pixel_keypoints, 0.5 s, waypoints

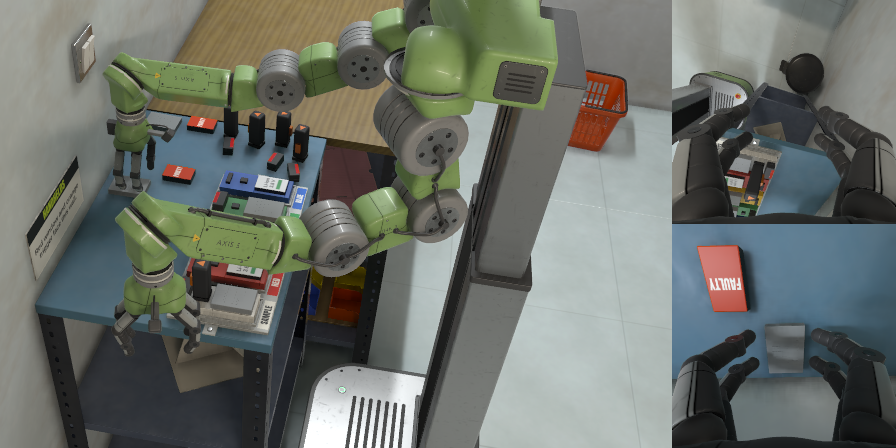R -437 -109 1829, -9 74 67, -14 66 -74, 61, tips 19 -39 146, 18 38 146, -18 39 146, -18 -39 146. L -285 185 1345, -9 74 67, -99 3 -16, 76, tips 18 46 146, 18 -46 147, -18 -46 147, -18 46 147. Base. Camera 1226, 9 -74 -67

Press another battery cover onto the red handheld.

R294373510304420510291457508t500500500i500500500m500500500r500500500 L319594500291672500355667500i500499500m500499500r500500500 B500500500
